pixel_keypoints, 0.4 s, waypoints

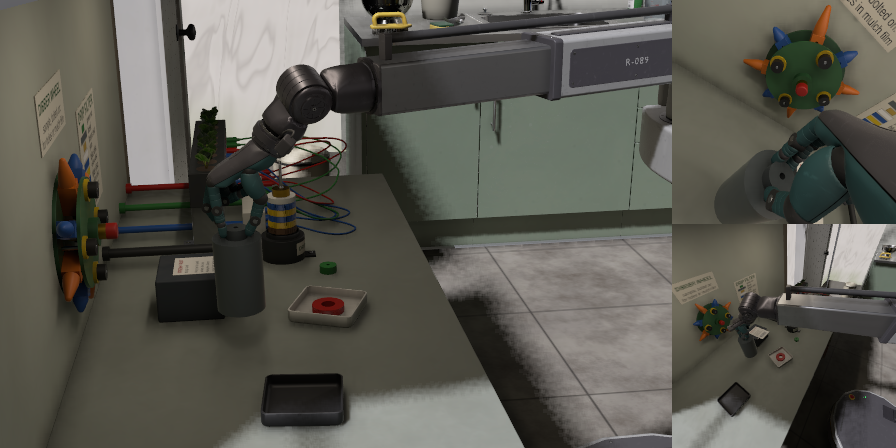R -152 5 1475, 3 94 34, -99 -1 12, 23, tips 16 27 122, 24 64 123, 6 67 123, -8 28 65, -17 31 57. Camera 1486, -2 -94 -33

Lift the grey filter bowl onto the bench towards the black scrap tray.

R391442493405557493386556492t502525490i498487497m500485494r500500499l501500501
